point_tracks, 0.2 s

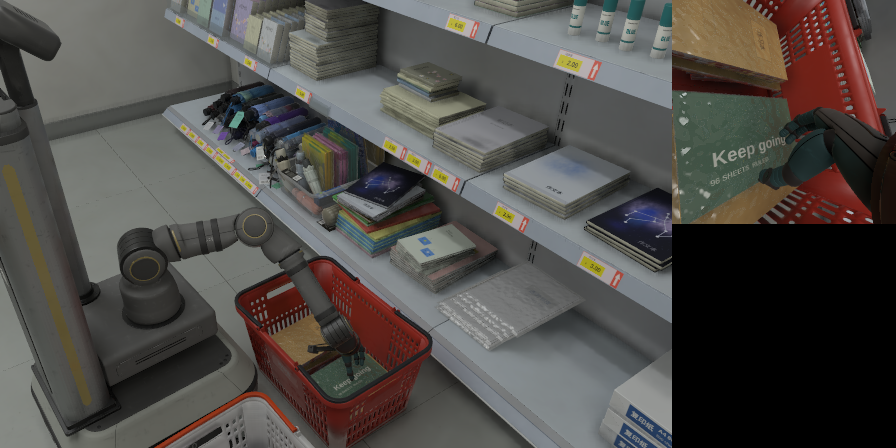R 51 382 1623, 15 91 38, 31 -41 86, 50, tips 13 8 105, 18 72 105, 4 70 105. Base. Camera 1378, 0 -83 -56
0: (347.7, 329.3, 1.578)
1: (350.3, 376.1, 1.593)
2: (357.8, 359.9, 1.654)
3: (0.013, 0.008, 0.105)
4: (0.018, 0.072, 0.105)
5: (0.004, 0.070, 0.105)
base: (0.000, 0.000, 0.000)

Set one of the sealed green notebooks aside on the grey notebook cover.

0: (340.5, 321.6, 1.594)
1: (348.1, 367.5, 1.607)
2: (346.9, 353.9, 1.667)
3: (0.013, 0.010, 0.105)
4: (0.018, 0.070, 0.105)
5: (0.004, 0.069, 0.105)
